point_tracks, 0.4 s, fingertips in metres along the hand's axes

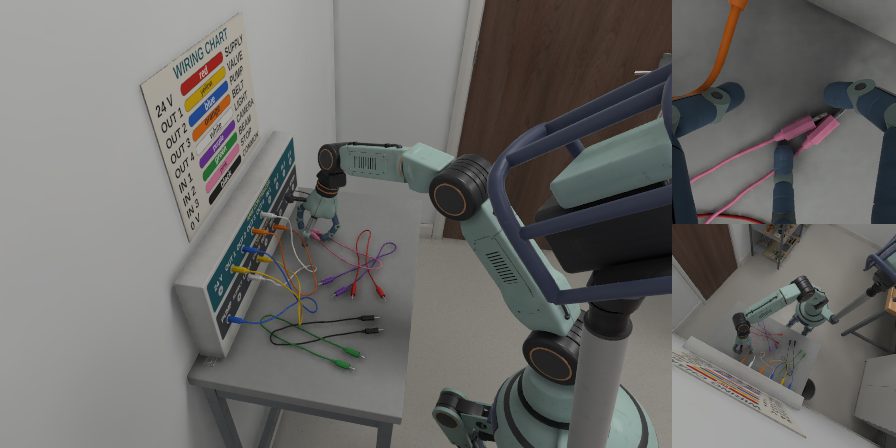R -70 31 1221, -29 77 57, 30 -49 82, 67, tips 0 -42 145, 37 21 144, -35 20 144. Base. Camera 829, -2 -77 -64
0: (321.8, 199.5, 1.152)
1: (304.3, 242.3, 1.186)
2: (315.2, 226.2, 1.256)
3 thumb: (0.000, -0.042, 0.145)
4 index: (0.037, 0.021, 0.144)
5 middle: (-0.035, 0.020, 0.144)
base: (0.000, 0.000, 0.000)

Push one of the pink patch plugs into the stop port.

0: (324.0, 196.3, 1.163)
1: (306.3, 238.9, 1.195)
2: (317.3, 222.8, 1.268)
4 index: (0.036, 0.021, 0.144)
5 middle: (-0.038, 0.022, 0.144)
